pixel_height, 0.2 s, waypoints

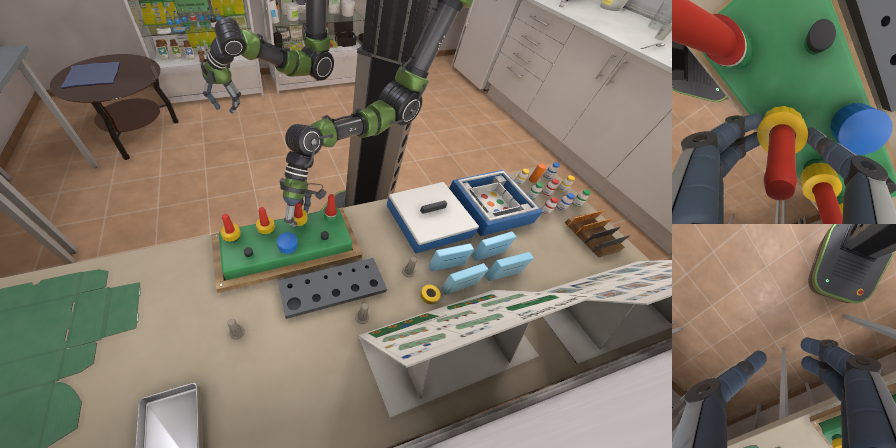R -361 602 1000, 0 100 0, 99 0 -15, 37, tips 0 -28 146, 12 27 147, -12 26 147. L -86 714 606, 1 100 1, -34 1 -94, 43, tips 0 30 145, 12 -31 146, -12 -30 146. Base. Camera 814, 3 78 63, 100 -4 0

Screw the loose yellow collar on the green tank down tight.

R224105212500499501501t500499500i500500500m500500500 L297215101499538502487t500499500i500501500m500501500 B500500500
